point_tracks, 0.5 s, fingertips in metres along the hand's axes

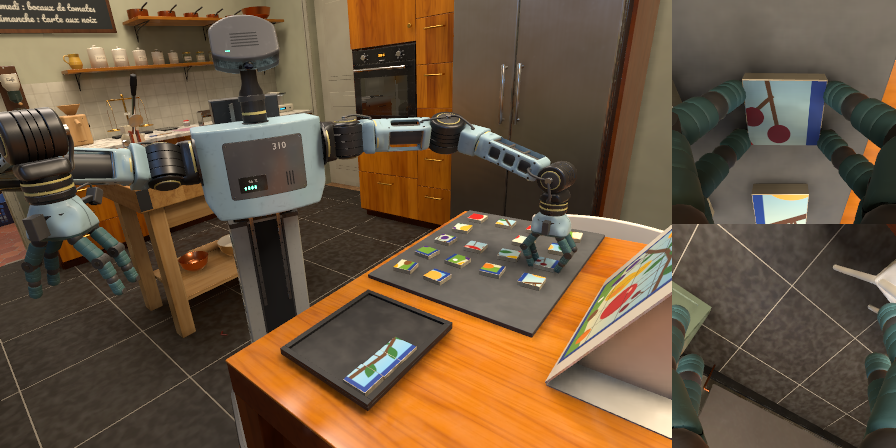R -382 88 599, 9 93 37, 99 -6 -10, 112, tips 19 -66 131, 19 66 131, -19 66 131, -19 -66 131. L 534 95 1001, 9 93 36, 74 19 -65, 45, tips 19 31 131, 19 -30 131, -19 -30 131, -19 31 131. Base. Camera 526, -9 -93 -36
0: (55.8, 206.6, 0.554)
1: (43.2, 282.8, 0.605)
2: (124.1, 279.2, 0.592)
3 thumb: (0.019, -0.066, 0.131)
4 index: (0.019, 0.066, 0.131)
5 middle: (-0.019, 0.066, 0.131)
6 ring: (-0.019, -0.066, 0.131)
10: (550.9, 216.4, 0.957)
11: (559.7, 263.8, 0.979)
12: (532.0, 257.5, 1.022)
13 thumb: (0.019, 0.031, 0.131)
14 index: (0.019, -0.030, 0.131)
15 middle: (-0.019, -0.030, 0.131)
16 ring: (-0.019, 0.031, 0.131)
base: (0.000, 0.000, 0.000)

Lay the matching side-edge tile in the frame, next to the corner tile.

0: (55.9, 206.6, 0.554)
1: (43.3, 282.8, 0.605)
2: (124.3, 279.1, 0.592)
10: (547.6, 202.8, 0.935)
11: (553.0, 251.1, 0.962)
12: (531.8, 246.1, 0.996)
13 thumb: (0.019, 0.023, 0.130)
14 index: (0.019, -0.018, 0.129)
15 middle: (-0.019, -0.018, 0.129)
16 ring: (-0.019, 0.018, 0.129)
